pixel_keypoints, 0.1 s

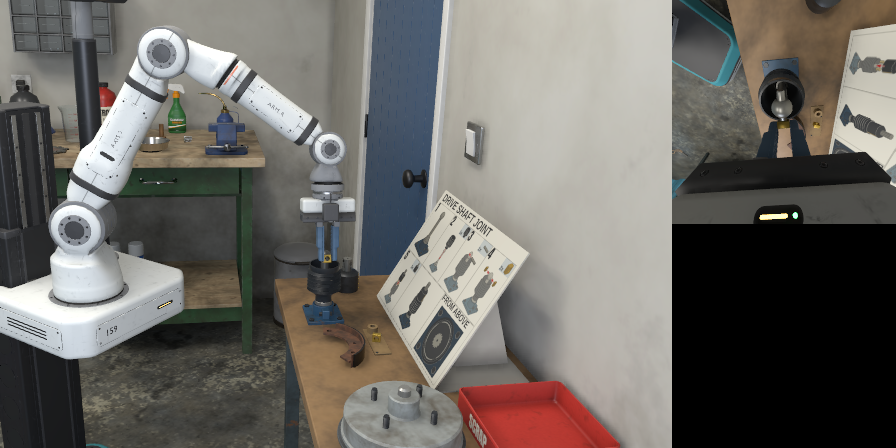R -18 66 1411, 0 99 13, 98 -2 19, 16. Camera 648, 4 -95 -30

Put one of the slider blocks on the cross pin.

R493466487486548501495547498
